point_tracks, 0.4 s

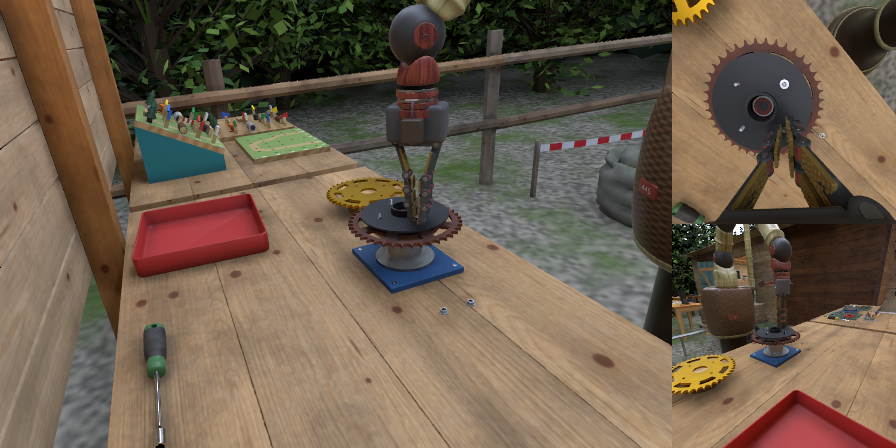R 141 -25 767, 8 91 41, 93 8 -36, 7. Base. Camera 435, -8 -91 -41
0: (416.4, 139.9, 0.718)
1: (409.0, 207.9, 0.772)
2: (424.4, 209.0, 0.762)
base: (0.000, 0.000, 0.000)

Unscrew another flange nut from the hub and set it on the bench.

0: (416.8, 138.8, 0.716)
1: (410.1, 209.1, 0.761)
2: (422.8, 206.3, 0.768)
